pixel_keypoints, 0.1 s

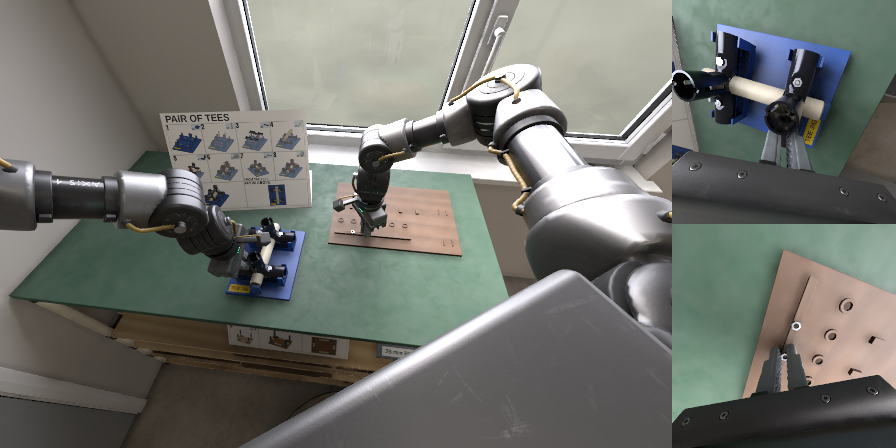R 89 23 790, 0 64 77, -43 -70 58, 9. L -226 96 660, 4 41 91, -11 91 -41, 8. Base. Camera 656, 0 -63 -77

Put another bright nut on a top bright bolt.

R532468500530513503527507497 L390532501408562503410550498 B500500500
